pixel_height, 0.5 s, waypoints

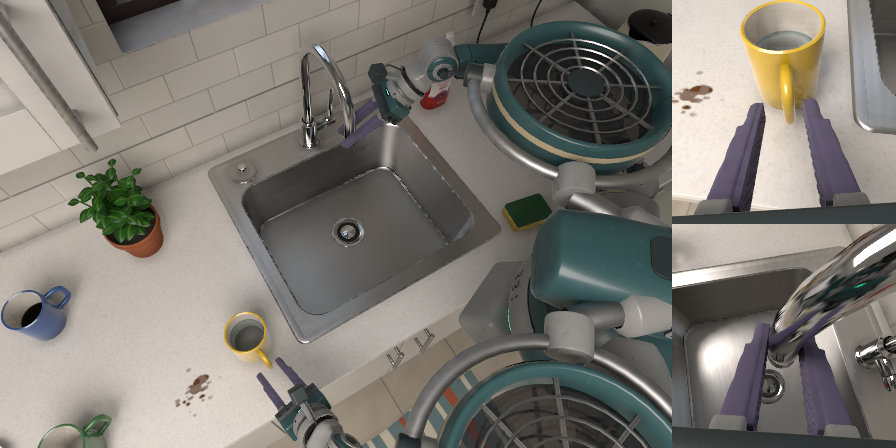R 23 742 597, -68 72 -15, -21 0 98, 23. L -116 898 168, -55 53 65, 76 0 65, 32. Camera 1141, 0 88 47, 100 0 0

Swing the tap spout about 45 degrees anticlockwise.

R345135398500500500495 L267383285500500500504
